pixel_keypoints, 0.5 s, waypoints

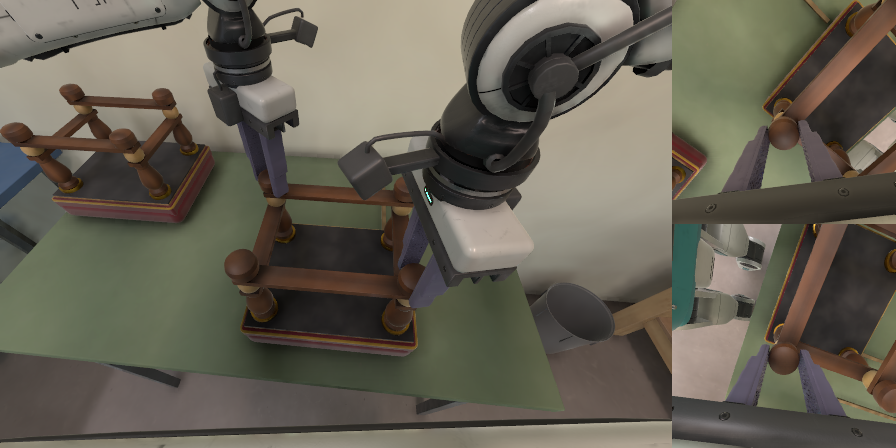R 98 68 342, 0 62 79, -12 -78 61, 41. L -107 -72 453, -1 62 78, 70 56 -44, 41. Base. Camera 539, 0 -62 -79

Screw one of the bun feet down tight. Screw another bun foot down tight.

R608488501588622491567545509 L419330500449448497422418503 B500500500
